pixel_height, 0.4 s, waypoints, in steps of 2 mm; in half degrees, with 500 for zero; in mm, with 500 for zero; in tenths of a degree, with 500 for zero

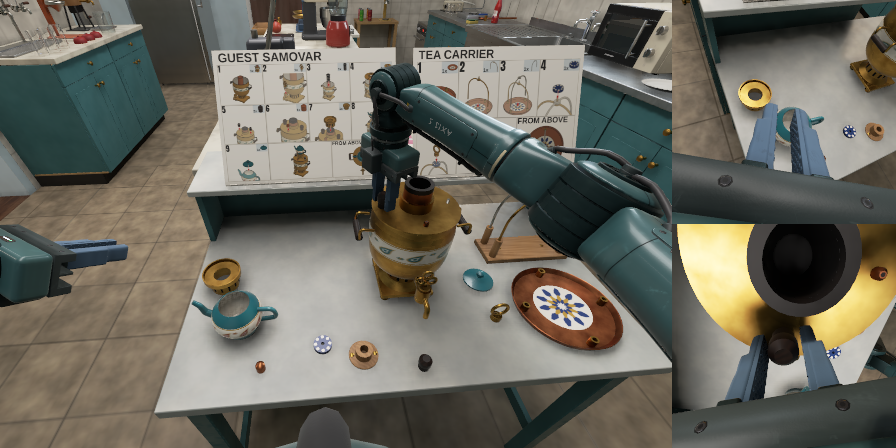R 93 354 494, 2 100 0, 48 -1 -88, 30. L -306 299 299, 36 58 73, 90 0 -44, 14. Base. Camera 1347, 0 64 76, 100 0 0

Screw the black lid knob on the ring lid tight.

R383198496498398502500 L110249524 B500500500
